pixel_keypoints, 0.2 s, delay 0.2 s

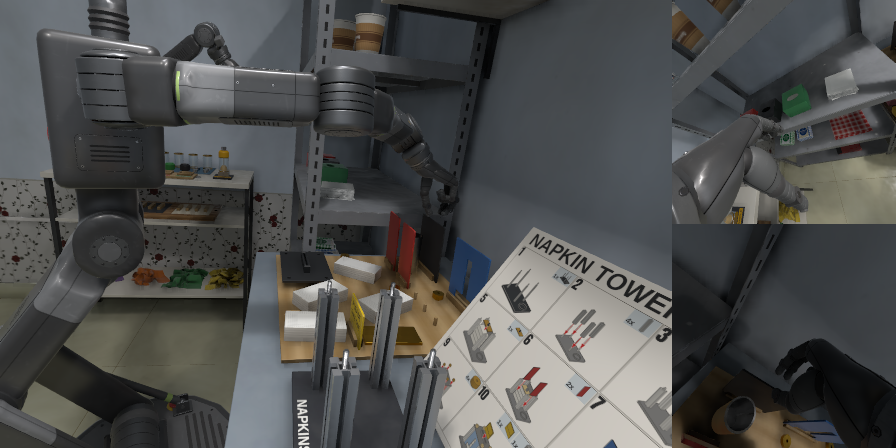R 257 -35 918, 0 95 31, 98 -6 17, 20, tips 15 30 125, 24 64 126, 6 64 125, -10 40 66, -21 39 60. L -323 -411 1213, -9 95 30, -88 6 -47, 96, tips 15 12 123, 21 -106 124, 4 -106 125, -13 -107 122, -28 -104 102. Base. Camera 399, 9 -95 -30

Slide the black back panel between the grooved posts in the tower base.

R602409497593479498604479496t500500500i500500500m500500500r500500500l500500500 L405262500 B500500500
